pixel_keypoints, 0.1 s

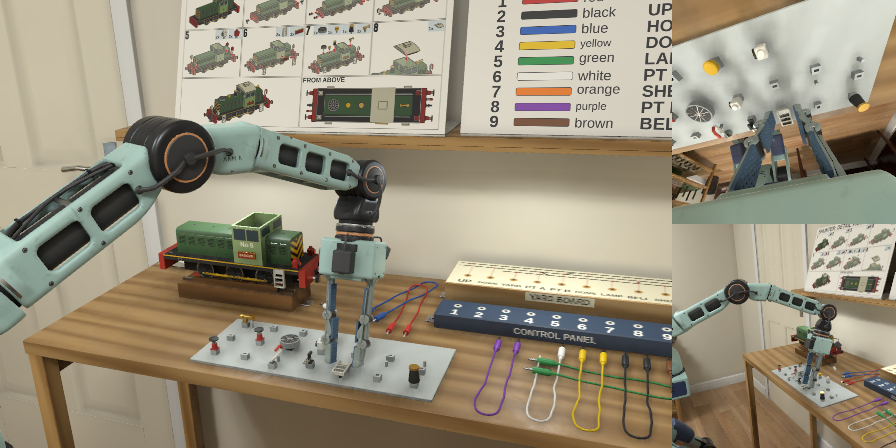R 15 207 1106, -8 100 -2, 92 7 -38, 35. Base. Camera 1376, -5 -95 -31

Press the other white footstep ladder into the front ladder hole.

R514578500493684500524692500 B500500500
